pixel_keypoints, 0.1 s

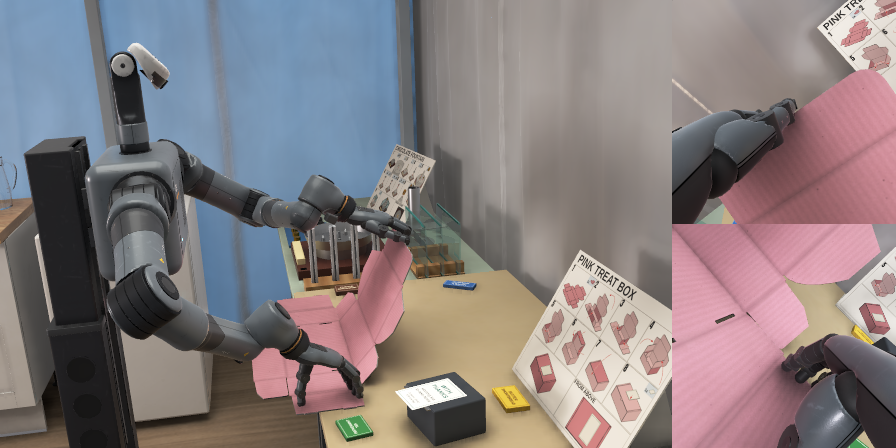R -19 355 1536, 9 96 28, 94 -18 31, 96, tips 17 -8 122, 29 106 123, 6 106 125, -18 107 121. L 122 71 1739, 32 90 30, -94 34 -2, 0, tips 66 -95 80, 27 -82 105, 6 -85 111, -16 -79 106. Base. Camera 1562, -6 -96 -28

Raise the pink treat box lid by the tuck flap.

R485679500466766500514747499t500501501i500500500m500503500r500500500 L515469488527539489535535489t500500500i500502500m500500500r500500500
